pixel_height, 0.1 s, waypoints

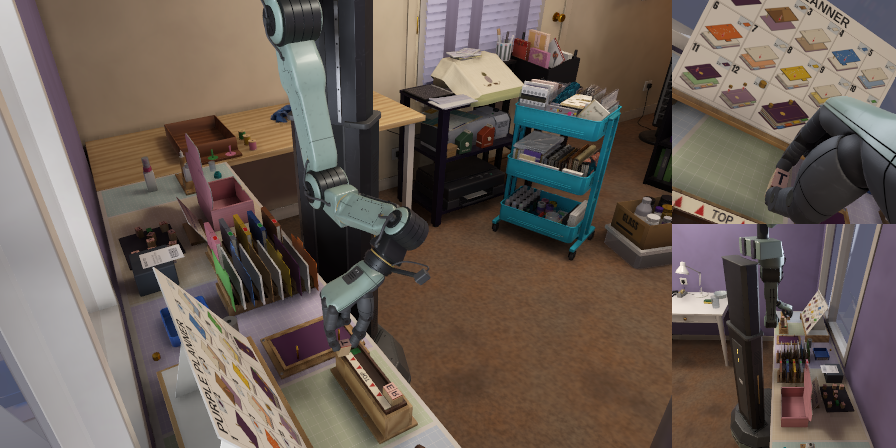R -12 737 744, -10 98 -17, -92 -16 -35, 8, tips 20 37 148, 21 74 150, 8 54 76, -13 52 67. Base. Camera 888, -2 52 85, 100 4 0

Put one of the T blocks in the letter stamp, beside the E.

R375357144492489481492t502515496i502486496m500500500r500500500 B500500500
